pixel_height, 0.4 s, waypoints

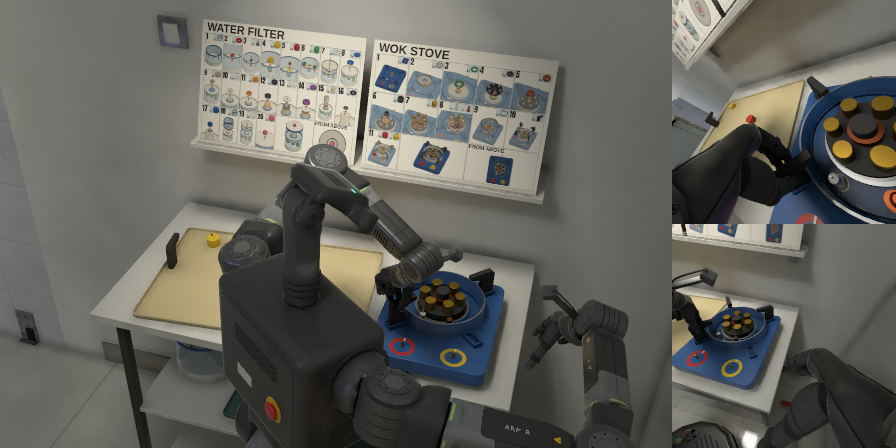R 411 1109 1199, -49 86 9, 36 11 92, 96, tips 15 -12 123, 21 106 124, 4 106 125, -13 107 122, -28 104 102. L 152 1192 1443, 0 100 1, 45 1 -89, 9, tips 15 -34 124, 24 -58 125, 5 -58 125, -10 -43 56, -22 -42 51. Base. Camera 1309, 0 56 83, 100 0 0

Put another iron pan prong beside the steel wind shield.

R534347200500500500500 L398303113500500500491t500481493i498509497m501509496r500500500l501501501 B500500500
